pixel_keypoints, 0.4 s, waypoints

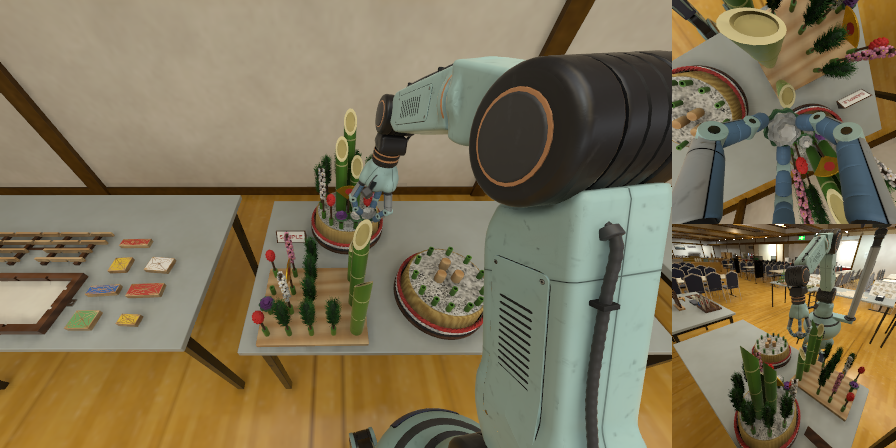R 89 -35 672, -14 71 69, -55 -63 54, 37, tips 0 -28 146, 21 12 146, -24 13 146. Base. Camera 817, 0 -68 -73

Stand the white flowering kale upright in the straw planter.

R604460489591521496579505485t500510497i495496498m510491495
